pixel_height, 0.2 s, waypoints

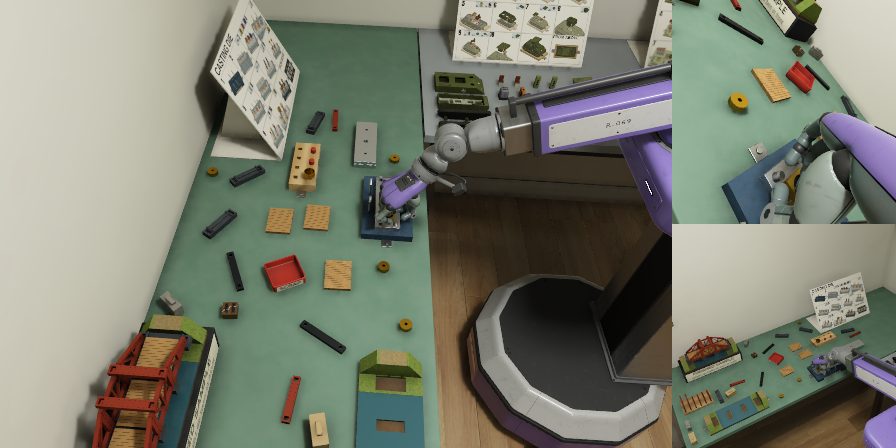R 157 939 838, -1 100 3, -93 0 -36, 7, tips 18 29 104, 18 66 105, 6 36 86, -8 31 77, -18 32 69. Base. Camera 975, 1 75 66, 100 -2 0

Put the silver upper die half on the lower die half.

R395215057500500500501t500500499i501500500m500500500r499500500l500500501 B500500500
